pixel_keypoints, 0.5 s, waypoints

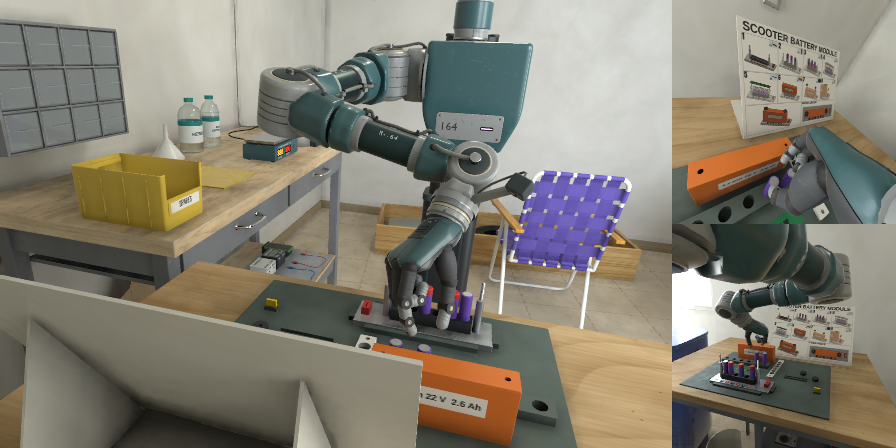R 118 128 589, 6 100 3, -88 6 -46, 21, tips 15 22 124, 15 72 126, 6 44 74, -10 40 66, -22 39 59. Base. Camera 1250, 4 -94 -35

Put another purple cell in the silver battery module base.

R581551525597680523575688527t500500500i499500500m500500500r500500500l500500500 B500500500
